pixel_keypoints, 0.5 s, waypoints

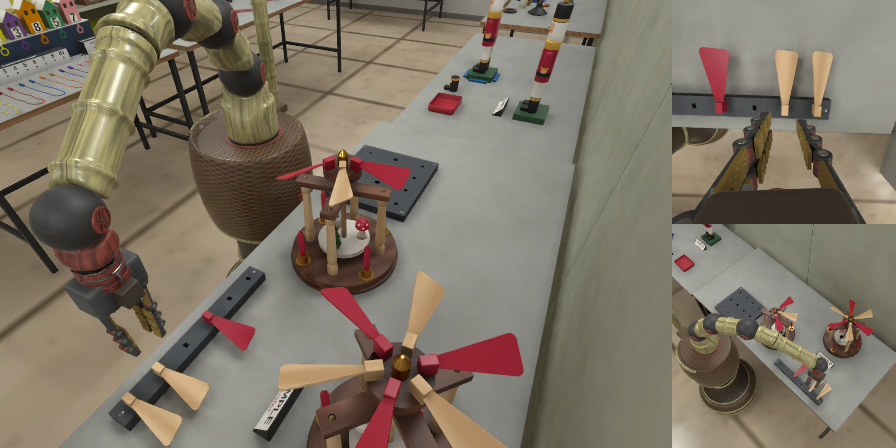R -337 193 679, -2 72 69, -42 62 -66, 34. Base. Camera 726, -3 -75 -66

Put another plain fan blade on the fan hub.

R298647577329681566308719569 B500500500
